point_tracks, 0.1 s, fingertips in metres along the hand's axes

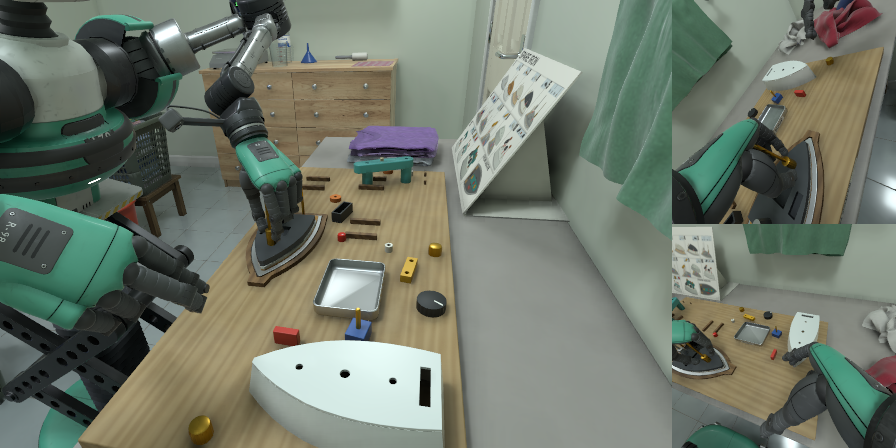R -183 52 362, -1 42 91, 97 23 -10, 96, tips 15 -9 124, 23 102 126, 7 103 125, -10 40 66, -21 39 60. L -105 8 605, 3 90 44, -64 -32 70, 13, tips 15 -27 124, 15 -66 126, 7 -43 74, -10 -40 66, -21 -39 59. Base. Camera 364, -4 -88 -48
0: (56.8, 225.9, 0.253)
1: (83.0, 264.1, 0.368)
2: (197.0, 294.1, 0.357)
3 thumb: (0.015, -0.009, 0.124)
4 index: (0.023, 0.102, 0.126)
5 middle: (0.007, 0.103, 0.125)
6 ring: (-0.010, 0.040, 0.066)
7 little: (-0.021, 0.039, 0.060)
10: (258.9, 152.9, 0.552)
11: (262.8, 224.7, 0.616)
12: (273.6, 231.5, 0.593)
13 thumb: (0.015, -0.027, 0.124)
14 index: (0.015, -0.066, 0.126)
15 middle: (0.007, -0.043, 0.074)
16 ring: (-0.010, -0.040, 0.066)
17 little: (-0.021, -0.039, 0.059)
base: (0.000, 0.000, 0.000)

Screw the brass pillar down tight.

0: (55.8, 224.2, 0.253)
1: (82.4, 263.0, 0.367)
2: (196.8, 292.9, 0.356)
4 index: (0.024, 0.103, 0.126)
5 middle: (0.006, 0.103, 0.125)
10: (257.7, 152.3, 0.551)
11: (260.2, 226.1, 0.610)
12: (277.9, 228.9, 0.597)
14 index: (0.015, -0.066, 0.125)
15 middle: (0.006, -0.043, 0.075)
17 little: (-0.021, -0.039, 0.060)
